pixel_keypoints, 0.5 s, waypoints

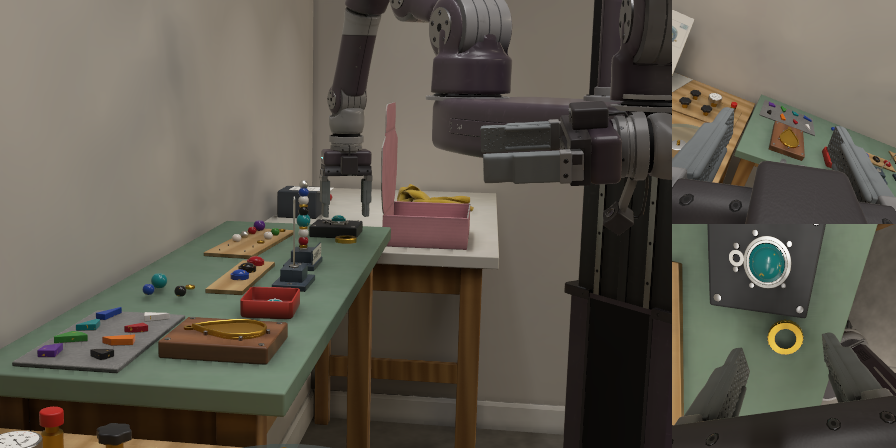R 19 -28 1865, -1 98 18, 99 -2 17, 72. L 165 -74 963, -99 4 14, 12 -36 92, 94. Base. Camera 1245, 1 -99 -17

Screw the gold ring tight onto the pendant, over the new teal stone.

R509396499491485499526484498 L773385499653370499658419499 B500500500
